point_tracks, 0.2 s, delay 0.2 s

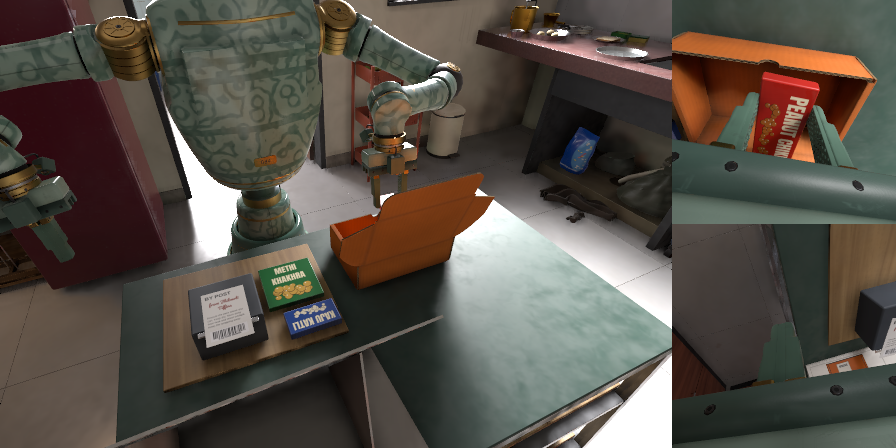R -467 50 636, 22 84 49, 91 -36 21, 0. L 122 -55 845, 7 88 47, 96 -20 22, 49. Base. Camera 1412, -2 -79 -61
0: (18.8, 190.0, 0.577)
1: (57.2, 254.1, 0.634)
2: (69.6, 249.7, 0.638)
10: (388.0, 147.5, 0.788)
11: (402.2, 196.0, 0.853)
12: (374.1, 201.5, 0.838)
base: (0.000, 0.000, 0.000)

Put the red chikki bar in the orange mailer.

0: (18.6, 189.9, 0.577)
1: (57.0, 254.1, 0.634)
2: (69.4, 249.7, 0.638)
10: (396.8, 145.7, 0.795)
11: (408.7, 193.5, 0.861)
12: (386.1, 199.4, 0.844)
